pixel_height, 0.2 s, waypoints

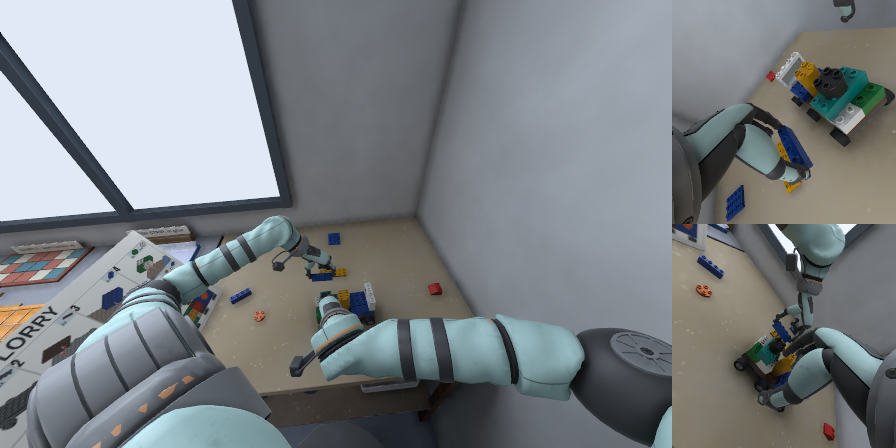R -37 494 258, 2 99 16, -20 -15 97, 40, tips 12 3 104, 12 75 105, 5 36 62. L -72 545 432, 0 100 1, -100 0 -5, 40, tips 14 -4 104, 13 -75 105, 5 -38 53. Base. Head 40 35. Camera 622, -3 63 78, 100 5 0

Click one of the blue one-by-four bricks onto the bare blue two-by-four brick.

R328309133517492498493t500505500i500494500m500500500 L324272096500518500485t501485499i501515500m500500500 B500500500
